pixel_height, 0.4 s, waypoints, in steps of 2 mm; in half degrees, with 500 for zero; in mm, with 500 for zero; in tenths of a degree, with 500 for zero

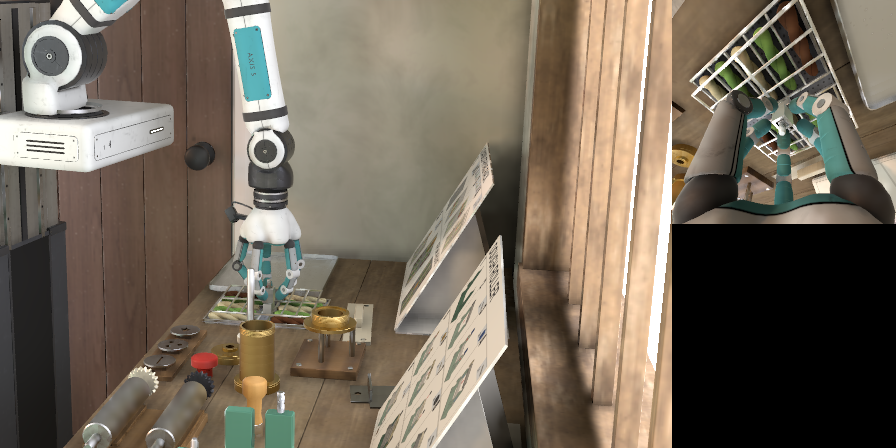R -103 558 1800, 0 100 0, 100 0 -10, 34, tips 0 -26 147, 23 -8 147, 15 20 146, -15 20 146, -24 -8 146. Base. Camera 1423, 1 24 97, 100 -2 0

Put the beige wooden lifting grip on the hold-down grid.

R269267452t500500500i501500500m500501500r499501500l500500500 B500500500
